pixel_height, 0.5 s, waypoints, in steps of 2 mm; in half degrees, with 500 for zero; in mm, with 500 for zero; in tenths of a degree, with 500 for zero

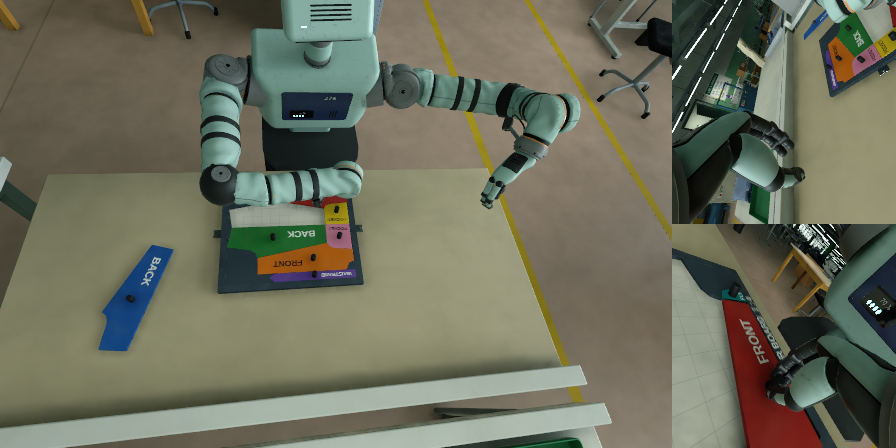R 18 839 555, -10 99 -1, -55 -5 83, 5, tips 13 28 104, 20 48 105, 5 44 105. L 425 608 411, 12 96 -27, 76 9 65, 24, tips 13 -21 104, 20 -58 106, 6 -58 105. Base. Camera 1692, 10 88 47, 99 -11 0

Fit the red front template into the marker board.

R307189425503496503495t502510497i498492498m500499499 L492198542500500500501t500500500i500500500m500500500 B500500500
